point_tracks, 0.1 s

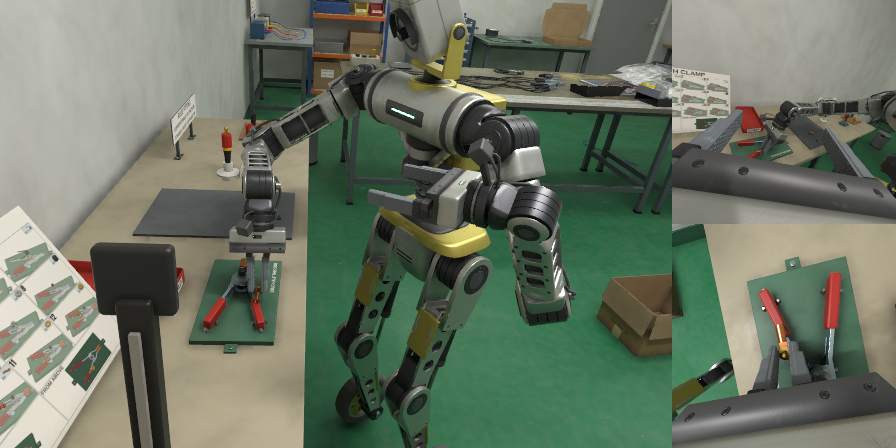R -163 128 1003, -3 99 13, -100 -2 -7, 16. L 91 -63 752, -85 -24 48, 53 -40 74, 110. Base. Camera 648, 6 -87 -48
0: (257.5, 227.4, 0.988)
1: (265.4, 284.6, 1.004)
2: (248.2, 284.4, 1.001)
10: (468.6, 199.1, 0.694)
11: (410.6, 169.3, 0.800)
12: (373.6, 197.8, 0.703)
base: (0.000, 0.000, 0.000)

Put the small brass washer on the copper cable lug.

0: (257.5, 227.8, 0.988)
1: (268.3, 285.0, 1.005)
2: (245.3, 284.7, 1.002)
10: (468.6, 199.1, 0.694)
11: (410.6, 169.3, 0.800)
12: (373.5, 197.8, 0.703)
